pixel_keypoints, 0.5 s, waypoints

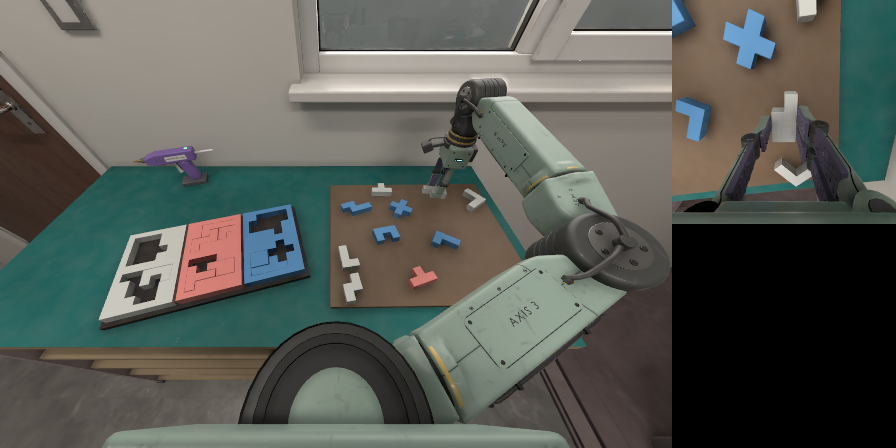R 301 -109 660, 0 64 77, 14 -76 63, 31. Base. Head 0 50. Camera 517, 0 -64 -77

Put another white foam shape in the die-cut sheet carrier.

R557407397545470418549455410 B500500500 E501500
